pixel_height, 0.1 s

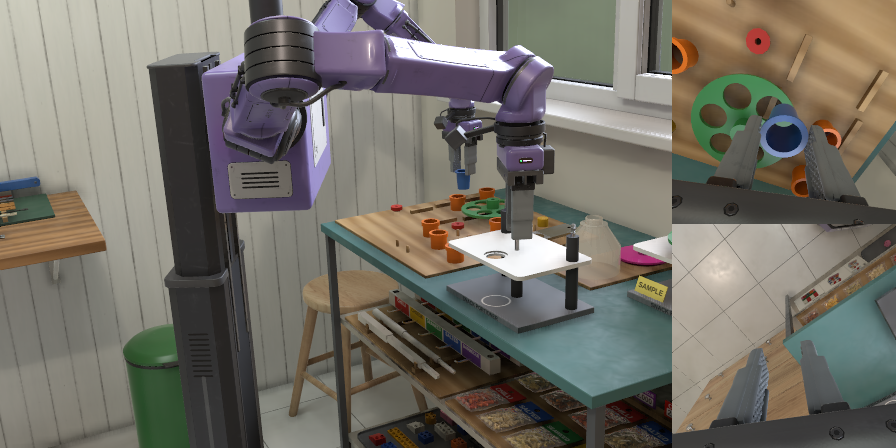R 239 368 1113, 0 100 -1, 3 1 100, 32. L 286 493 1981, 0 100 0, -59 0 81, 41. Base. Camera 634, -2 30 95, 100 7 0

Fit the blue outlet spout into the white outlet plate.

R518225266 L467168155499516501490 B500500500
